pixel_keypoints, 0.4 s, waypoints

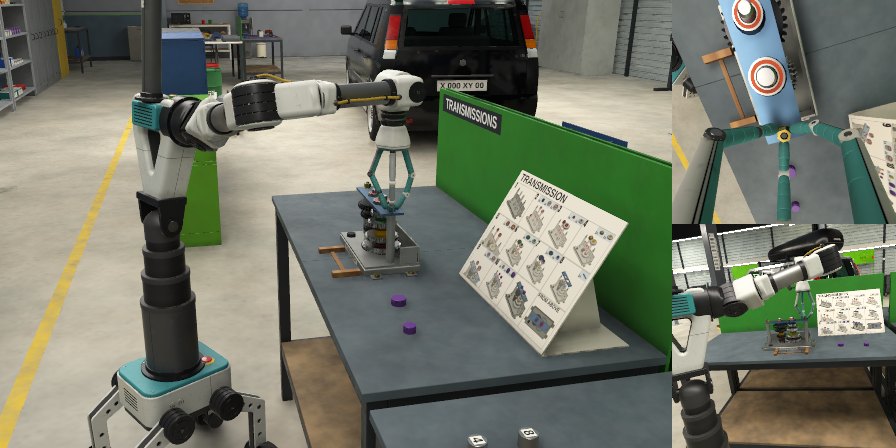R 137 -46 1678, 0 95 32, 83 17 -53, 18, tips 0 -15 200, 14 8 200, -13 8 199. Base. Camera 665, 0 -95 -32

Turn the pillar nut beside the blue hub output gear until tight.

R555401500548470497559472503t500506498i493496498m506497498
